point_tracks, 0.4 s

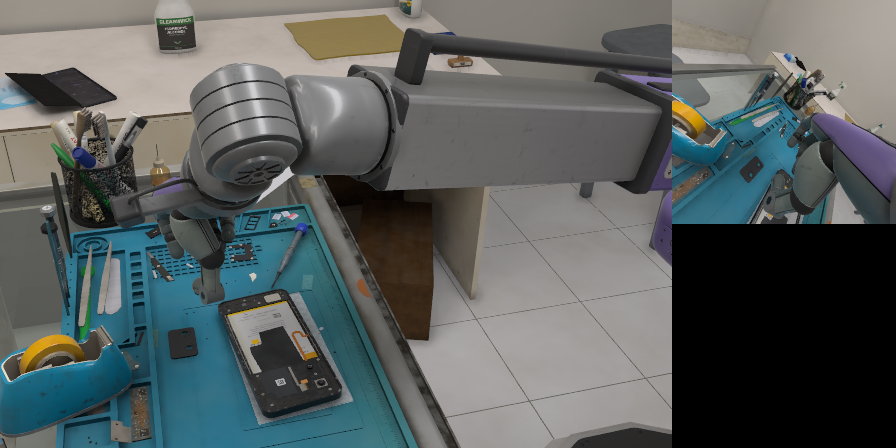R -134 50 711, -1 84 55, -51 -48 72, 22, tips 16 19 106, 17 77 105, 7 36 87, -9 32 78, -18 32 71. Camera 504, 1 -84 -54
0: (177.4, 162.6, 0.645)
1: (198.8, 288.8, 0.695)
2: (181.8, 264.5, 0.726)
3: (0.016, 0.019, 0.106)
4: (0.017, 0.077, 0.105)
5: (0.007, 0.036, 0.087)
6: (-0.009, 0.032, 0.078)
7: (-0.018, 0.032, 0.071)

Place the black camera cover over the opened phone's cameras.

0: (166.5, 203.6, 0.662)
1: (182.9, 325.2, 0.711)
2: (178.2, 297.0, 0.745)
7: (-0.017, 0.032, 0.071)
